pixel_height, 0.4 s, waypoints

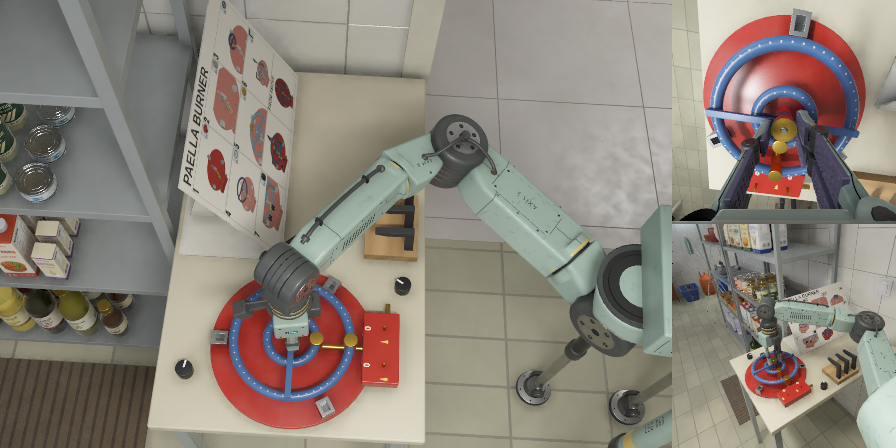R -43 1233 407, 0 100 0, -11 0 99, 31. Camera 1323, 2 90 44, 100 -3 0

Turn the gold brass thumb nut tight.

R291330090500602499470
